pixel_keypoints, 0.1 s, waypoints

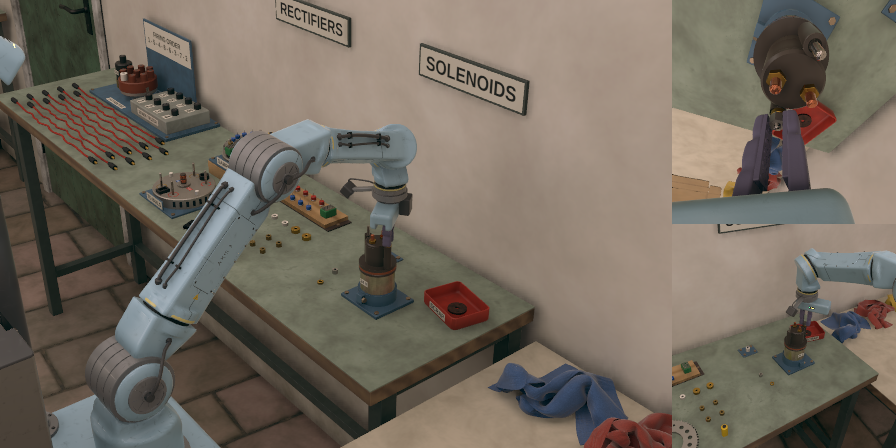R 106 25 1858, 1 88 48, 27 -46 84, 11. Camera 1080, -1 -88 -48

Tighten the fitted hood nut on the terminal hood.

R554437499550520503556514496
